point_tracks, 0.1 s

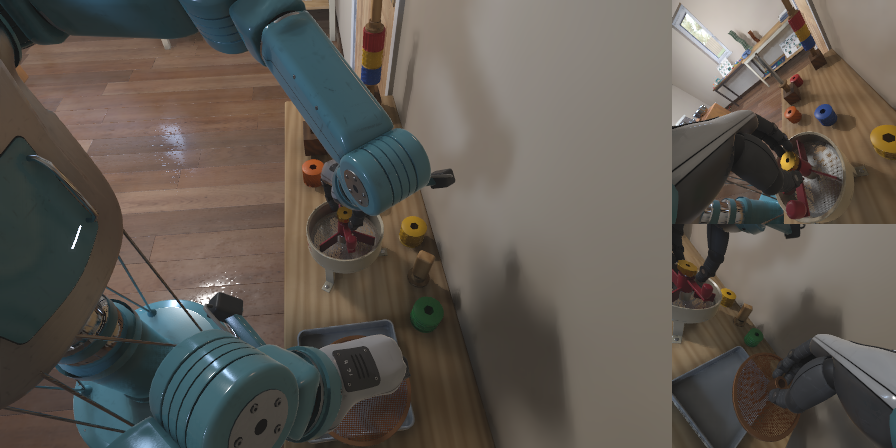R 27 180 403, 0 58 81, 95 -27 19, 13, tips 14 32 124, 24 61 125, 6 61 125. L 16 -19 565, 1 58 81, 46 72 -52, 32, tips 15 -23 124, 23 -71 126, 6 -70 125. Base. Camera 586, -1 -58 -81
0: (366.0, 351.3, 0.305)
1: (345.1, 386.8, 0.400)
2: (372.5, 376.5, 0.406)
3: (0.014, 0.032, 0.124)
4: (0.024, 0.061, 0.125)
5: (0.006, 0.061, 0.125)
10: (345.7, 156.1, 0.468)
11: (352.8, 223.2, 0.551)
12: (337.3, 200.1, 0.579)
13: (0.015, -0.023, 0.124)
14: (0.023, -0.071, 0.126)
15: (0.006, -0.070, 0.125)
base: (0.000, 0.000, 0.000)

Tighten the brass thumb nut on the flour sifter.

0: (366.2, 351.4, 0.305)
1: (350.8, 384.9, 0.400)
2: (367.2, 378.7, 0.404)
3: (0.015, 0.040, 0.122)
4: (0.023, 0.056, 0.124)
5: (0.006, 0.057, 0.123)
10: (345.7, 156.1, 0.468)
11: (351.7, 221.7, 0.553)
12: (338.3, 201.6, 0.577)
13: (0.015, -0.027, 0.124)
14: (0.023, -0.065, 0.126)
15: (0.006, -0.065, 0.125)
